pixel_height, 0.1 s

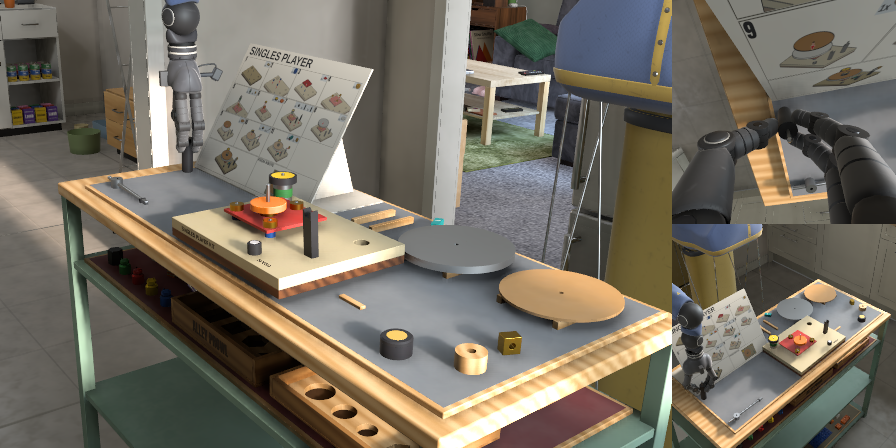R -314 423 1711, 0 100 0, 40 0 -92, 12, tips 0 -17 175, 15 19 178, -15 15 176. Base. Camera 500, 1 33 94, 100 -3 0

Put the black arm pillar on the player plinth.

R185137085500500500489t500513494i500486495m500492497 B500500500
